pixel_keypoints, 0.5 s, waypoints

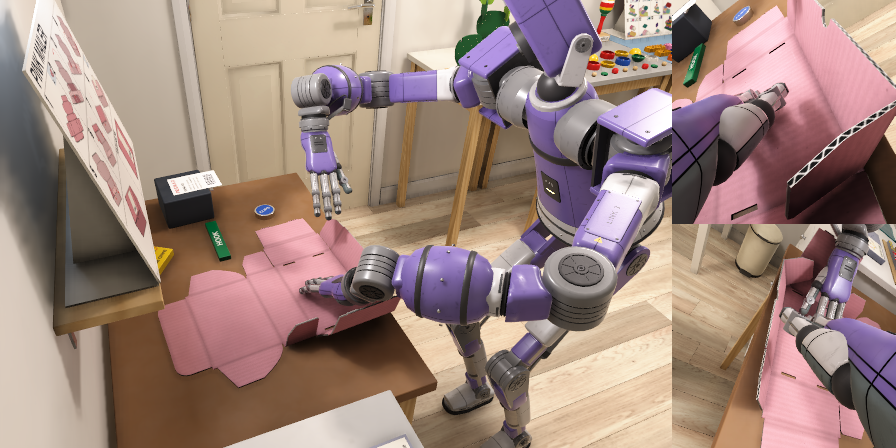R -28 -74 1175, -6 73 68, 20 67 -71, 29, tips 55 104 75, 27 143 97, 5 153 102, -18 145 97. L 17 188 1010, 0 83 55, 58 45 -68, 33, tips 56 -104 74, 27 -145 95, 5 -158 96, -18 -146 96. Base. Camera 1538, 2 -81 -59

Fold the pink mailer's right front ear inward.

R525397580513453564513468567t500500500i500499500m500500500r500499501 L509588513516667515504650507t500500500i500501501m499508509r500501501 B500500500
